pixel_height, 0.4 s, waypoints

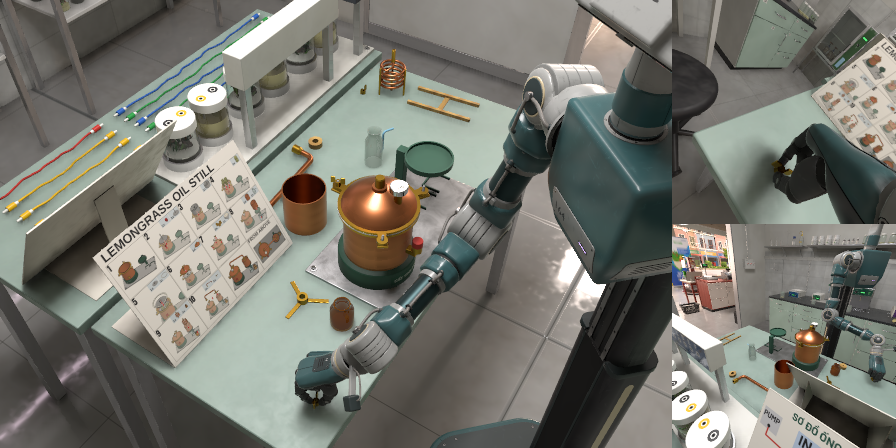R -52 1225 675, 0 100 0, -98 0 18, 2, tips 15 35 123, 16 60 124, 7 44 64, -10 41 58, -22 41 52. Base. Camera 1250, -1 73 69, 100 1 0

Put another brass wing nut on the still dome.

R319378106500479500498t500507498i501492498m500501498r500500500l500501499 B500500500
